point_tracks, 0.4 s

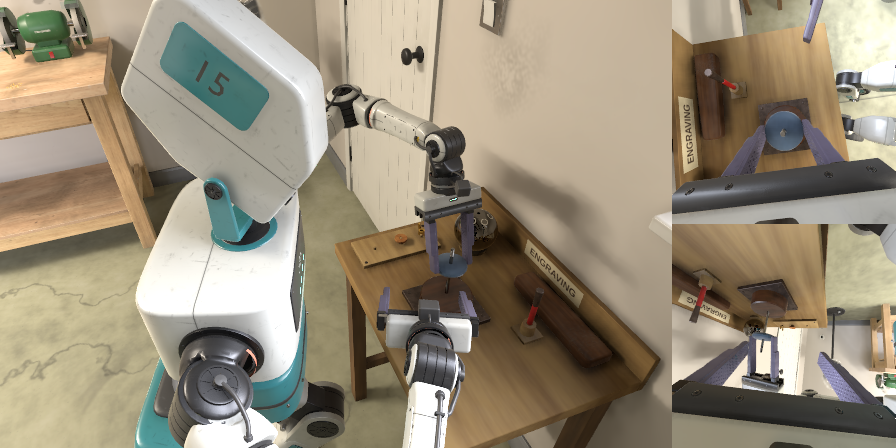R 165 137 899, 14 -23 96, -99 -4 13, 128. L 247 82 1033, 14 91 38, -95 23 -22, 67. Base. Camera 872, -5 -78 -63
0: (426.1, 323.7, 0.783)
1: (463.7, 298.5, 0.889)
2: (383.4, 293.8, 0.909)
10: (447.3, 209.4, 0.987)
11: (431.6, 266.1, 1.023)
12: (468.0, 256.0, 1.042)
base: (0.000, 0.000, 0.000)

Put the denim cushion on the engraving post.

10: (444.0, 235.0, 1.031)
11: (431.2, 288.0, 1.068)
12: (462.2, 278.9, 1.085)
